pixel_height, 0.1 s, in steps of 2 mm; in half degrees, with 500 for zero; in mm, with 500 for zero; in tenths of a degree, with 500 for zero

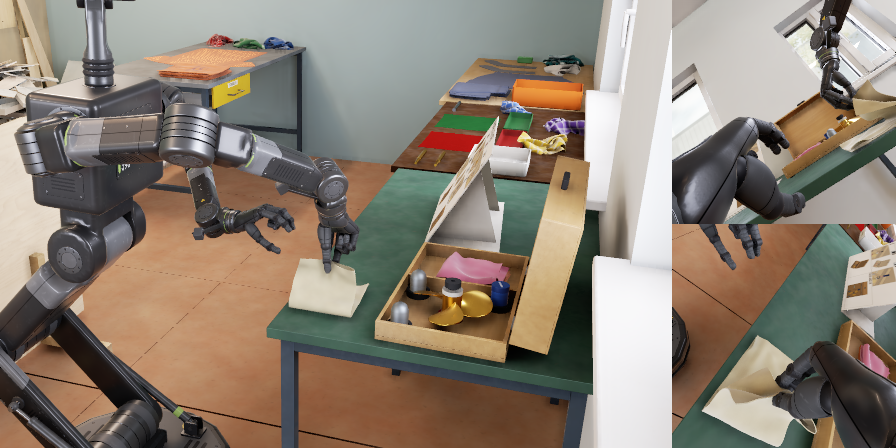R -3 669 1488, -6 98 -20, 32 21 92, 0, tips 14 39 126, 24 50 126, 6 51 126, -10 43 56, -22 42 51. L -120 706 1731, 79 47 -39, -43 88 20, 60, tips 15 -9 124, 24 -84 125, 6 -84 125, -10 -40 66, -21 -40 59. Base. Camera 1556, 1 36 93, 100 -2 0

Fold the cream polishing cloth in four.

R329264443495500502501t503519494i497490496m500491496r500500500l501499500 L281237425500500500499t500499500i500500500m500500500r500500499l500500499
